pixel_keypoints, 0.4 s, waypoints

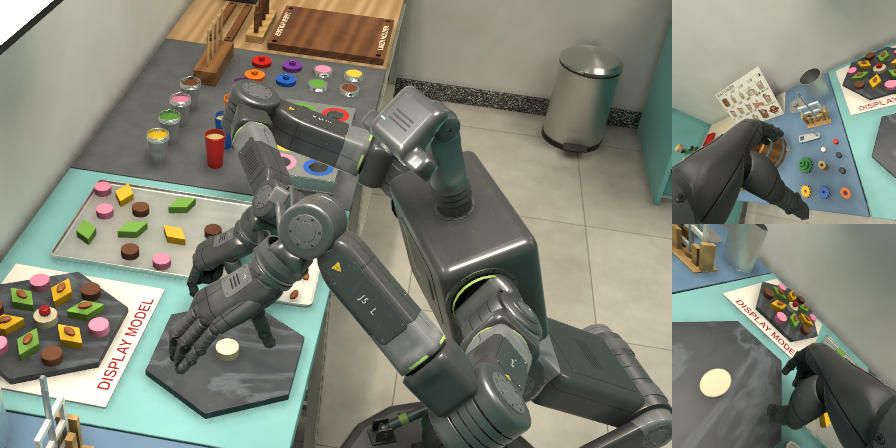R -212 127 1599, -7 80 59, -100 -6 -4, 32, tips 15 14 125, 15 79 126, 6 43 74, -10 41 65, -22 40 58. L -145 159 1178, -7 80 60, 96 -10 25, 96, tips 15 12 123, 21 -106 124, 4 -106 125, -13 -107 122, -28 -104 102. Base. Camera 1139, 7 -80 -60

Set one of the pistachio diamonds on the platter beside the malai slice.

R362443579377524574348516578t500500500i500500500m500500500r500499501l501499501 L388574500432671500344688500 B500500500
